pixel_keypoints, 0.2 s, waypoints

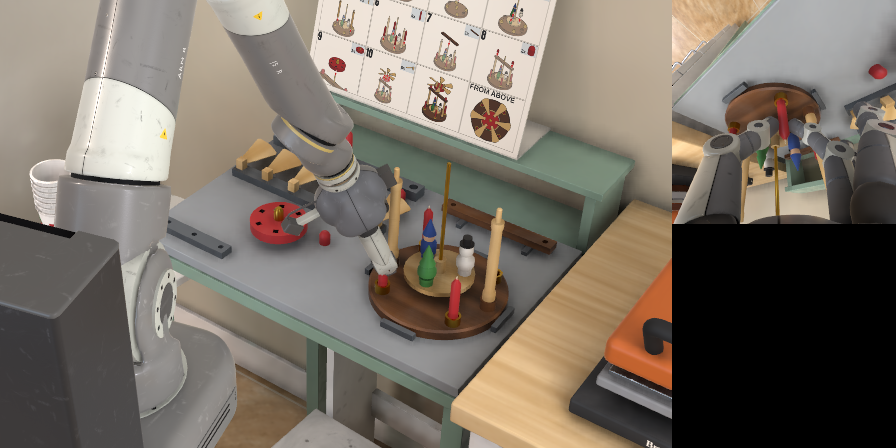R 67 44 1618, 35 62 71, -28 -65 71, 10, tips 0 -19 176, 30 99 175, 0 15 178, -30 94 176. Camera 1095, 2 -81 -59

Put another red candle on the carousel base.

R517465499548555498540530501t500496500i500500500m500503500r500500500
